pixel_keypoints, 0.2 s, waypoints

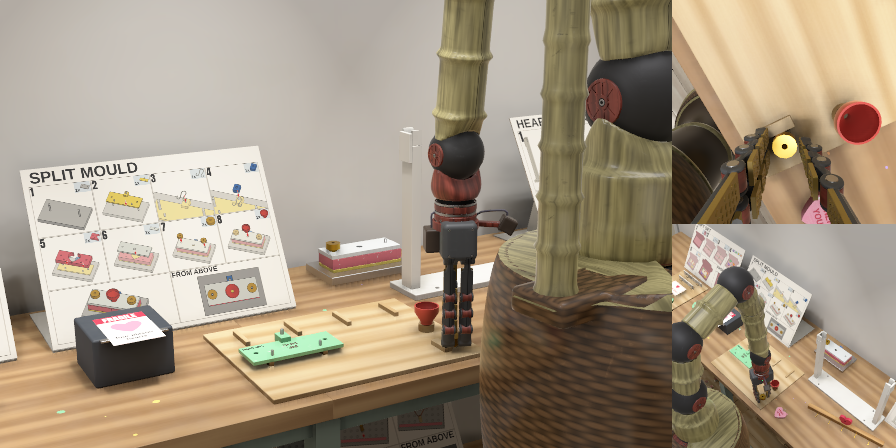R 183 162 1556, 2 97 26, -7 -26 96, 34. Camera 604, -1 -96 -26

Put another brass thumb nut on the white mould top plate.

R617543500618659507614648493
